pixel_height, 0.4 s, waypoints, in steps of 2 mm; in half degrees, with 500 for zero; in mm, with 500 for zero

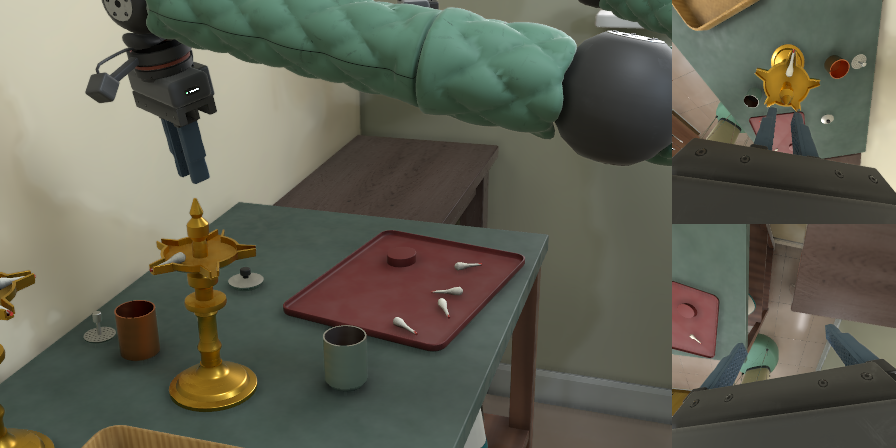R 130 378 1719, 0 100 0, -3 0 100, 110. L -179 340 1033, 14 98 11, -59 -1 81, 22. Camera 1457, -1 37 93, 100 4 0

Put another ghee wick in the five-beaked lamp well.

R412063539500500500500 L300200520499533501500
